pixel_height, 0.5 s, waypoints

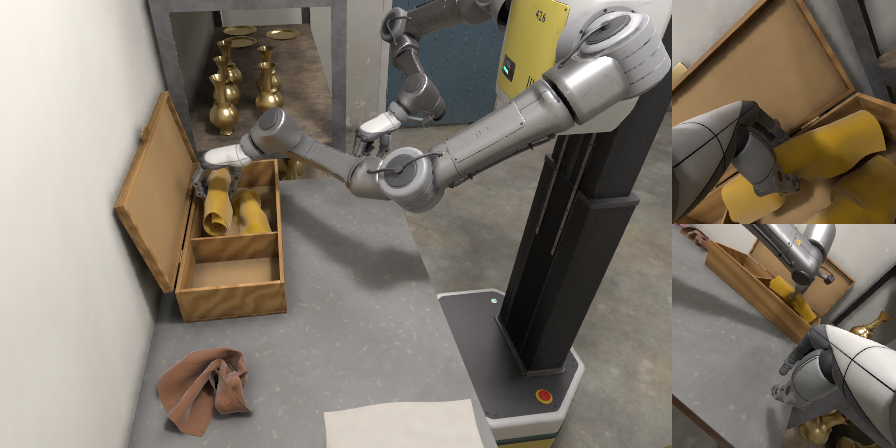R 82 669 1122, -17 98 -5, -94 -18 -29, 8, tips 16 33 134, 16 68 136, 7 47 80, -11 43 71. L -298 640 956, -31 95 -4, 94 32 12, 39, tips 12 -12 134, 25 -66 136, 7 -67 136, -11 -68 132. Base. Camera 742, 0 61 79, 100 0 0

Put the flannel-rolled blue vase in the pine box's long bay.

R366164072500500500499t500500500i500500500m500500500r500500500 L215206056500500503485t503474497i498513496m499508497r500503499 B500500500
